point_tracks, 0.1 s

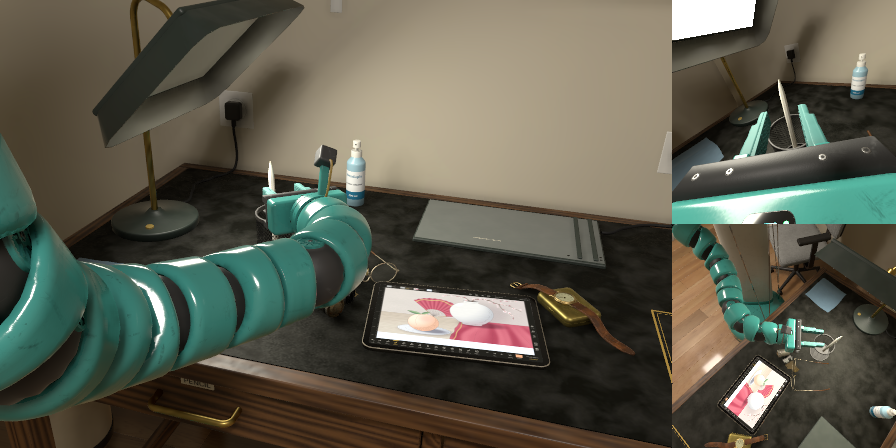R -80 -48 982, -39 -29 88, 92 -14 36, 40. Camera 513, 2 -91 -42
0: (310.2, 213.7, 0.877)
1: (264.3, 194.6, 0.971)
2: (301.2, 189.8, 0.993)

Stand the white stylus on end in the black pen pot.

0: (318.8, 210.6, 0.843)
1: (270.1, 190.7, 0.937)
2: (308.1, 185.8, 0.959)
